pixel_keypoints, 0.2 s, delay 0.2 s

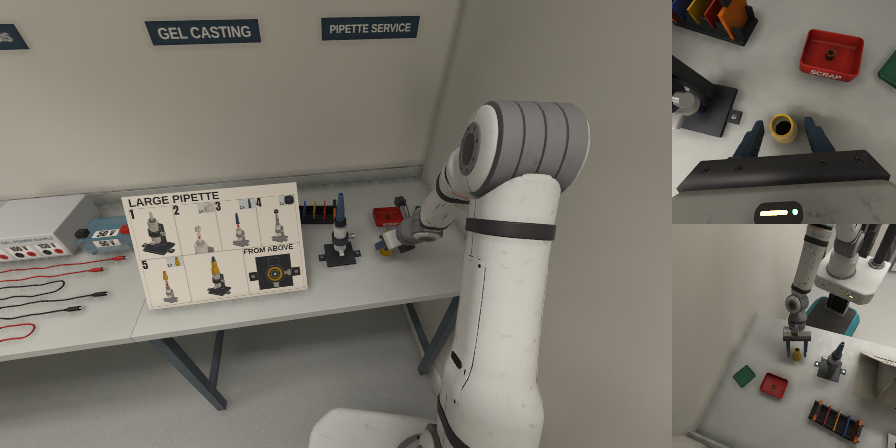R 160 58 868, -25 26 93, 90 -29 32, 58. Camera 670, 0 -74 -67

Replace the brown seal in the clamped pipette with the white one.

R568522517538539516559527515
